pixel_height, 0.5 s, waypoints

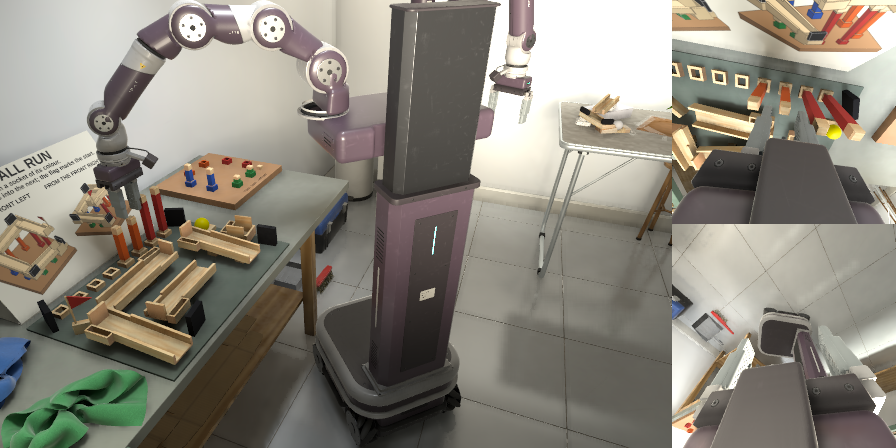R 529 469 1415, 0 100 0, 69 0 -72, 94. L -500 551 976, -1 100 0, 36 0 93, 34. Base. Camera 690, 0 52 85, 100 0 0

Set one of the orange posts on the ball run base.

R506114221 L129217112499499499500 B500500500
